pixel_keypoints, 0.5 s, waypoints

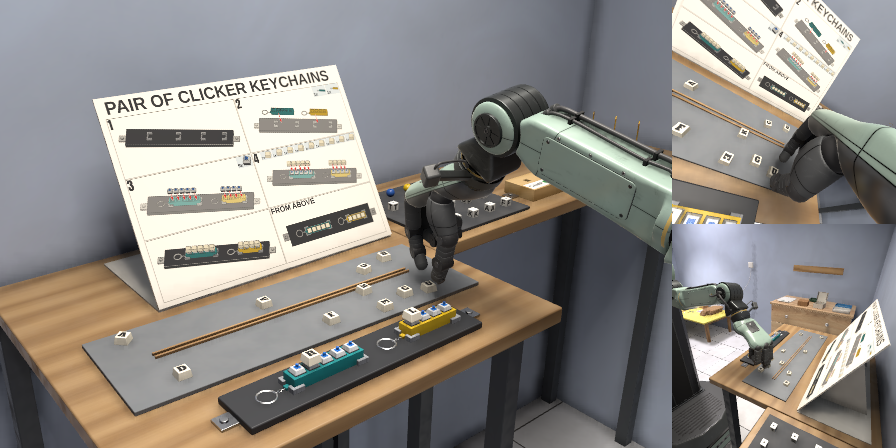R 131 56 1028, 0 93 37, -41 -34 85, 11, tips 20 35 149, 21 77 150, 8 53 90, -13 49 80. Base. Camera 486, 0 -93 -38

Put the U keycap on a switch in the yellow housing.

R595460508596585511587574507t500500499i500500500m500500500r500500499 B500500500
